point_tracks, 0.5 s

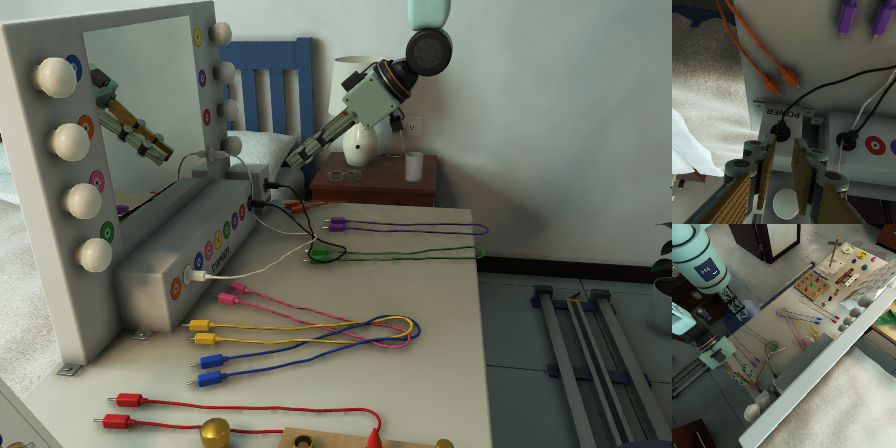R -75 -142 1180, -74 54 40, -19 41 -89, 21. Camera 479, -2 -91 -41
0: (341.9, 121.1, 1.132)
1: (302.1, 152.9, 1.199)
2: (297.2, 158.7, 1.162)

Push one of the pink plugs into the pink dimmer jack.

0: (346.5, 122.6, 1.027)
1: (304.5, 156.5, 1.100)
2: (297.7, 162.7, 1.065)
